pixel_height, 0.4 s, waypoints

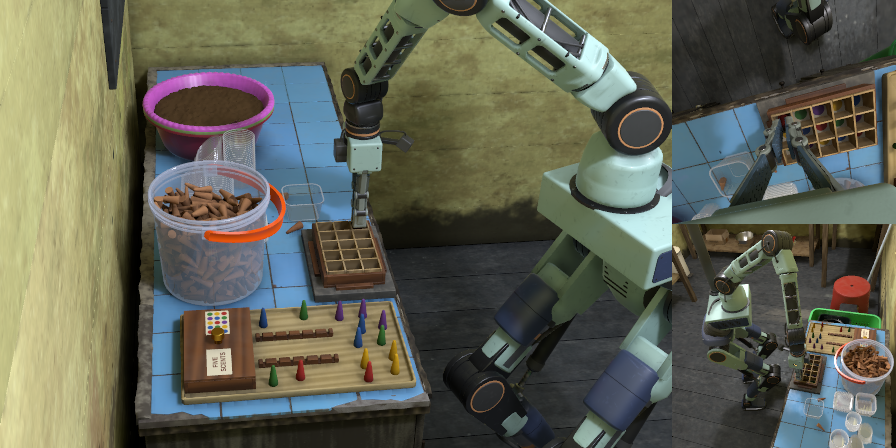R 74 1038 1636, 1 100 0, 14 0 -99, 7. Base. Camera 1109, 2 54 84, 100 -3 0

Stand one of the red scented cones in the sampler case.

R358215070500500500511 B500500500
